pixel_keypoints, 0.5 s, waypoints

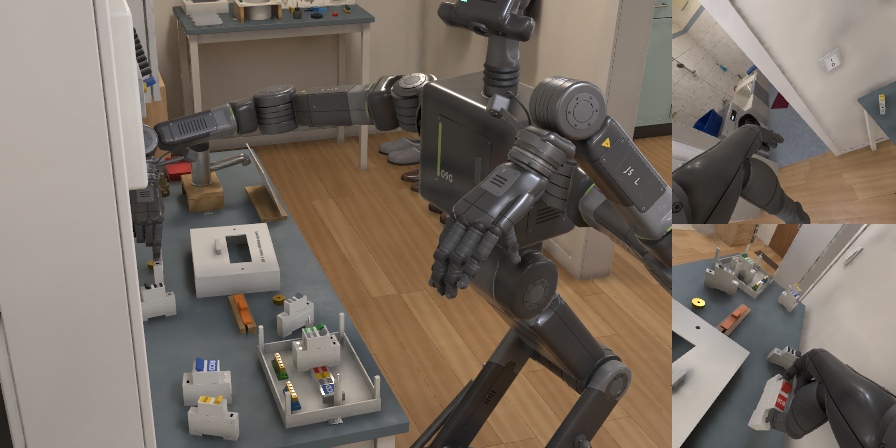R -378 50 1881, -1 89 45, 19 45 -87, 25, tips 15 18 124, 15 73 125, 6 44 68, -10 40 60, -21 40 55. L 174 54 1102, 0 89 45, 86 -23 46, 96, tips 15 12 123, 21 -106 124, 4 -106 125, -13 -107 122, -28 -104 102. Base. Camera 991, 1 -89 -45

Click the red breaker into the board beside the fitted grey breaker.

R315451497321523494321533500t501518497i502483496m500500496r500501497l500501497 L646432500674547500601582500 B500500500
